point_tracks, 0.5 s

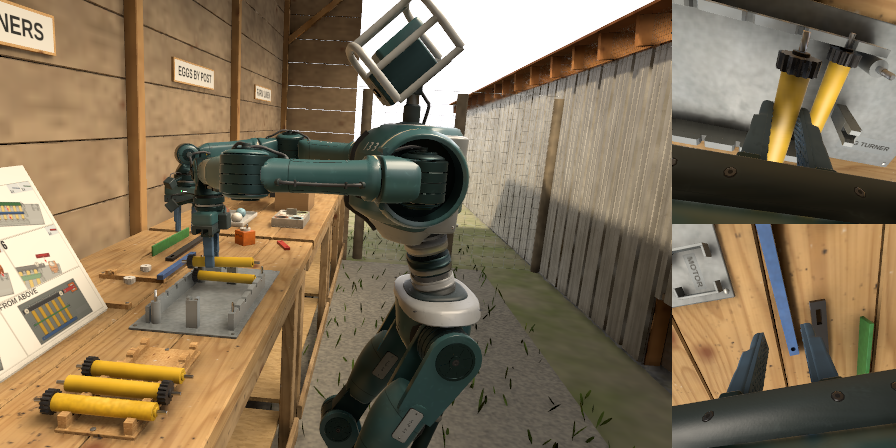R -430 10 1410, -6 99 15, -100 -6 0, 34. L -290 86 1151, 0 98 19, 8 -19 98, 22. Base. Camera 421, 6 -98 -20
0: (185.6, 184.8, 1.392)
1: (194.4, 227.2, 1.410)
2: (175.6, 226.0, 1.410)
10: (208.6, 208.9, 1.128)
11: (214.1, 257.2, 1.171)
12: (208.2, 262.0, 1.130)
base: (0.000, 0.000, 0.000)

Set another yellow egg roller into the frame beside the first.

0: (185.6, 184.7, 1.392)
1: (194.4, 227.1, 1.410)
2: (175.7, 226.0, 1.410)
10: (208.6, 221.4, 1.133)
11: (212.6, 270.2, 1.167)
12: (209.7, 272.8, 1.147)
